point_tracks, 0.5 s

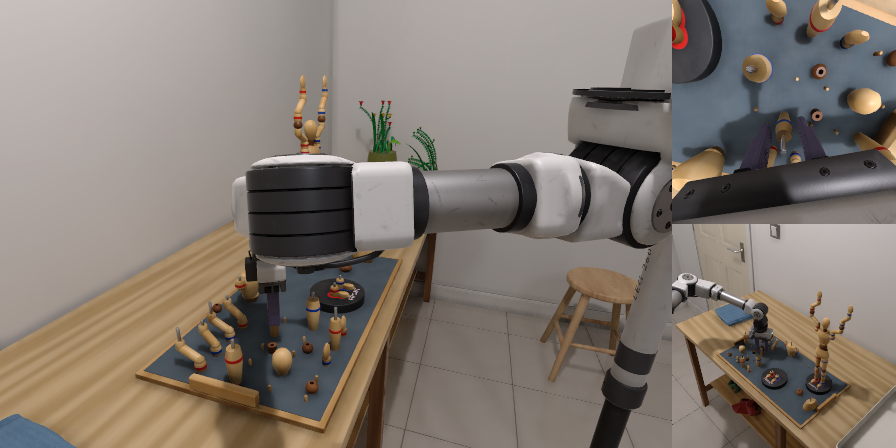R -118 168 780, 0 94 35, 19 34 -92, 36. Base. Camera 486, 1 -94 -34
0: (269.0, 253.8, 0.738)
1: (272.0, 303.7, 0.805)
2: (273.5, 319.7, 0.754)
base: (0.000, 0.000, 0.000)

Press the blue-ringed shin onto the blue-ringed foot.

0: (269.2, 259.5, 0.742)
1: (272.0, 308.6, 0.810)
2: (273.6, 324.8, 0.758)
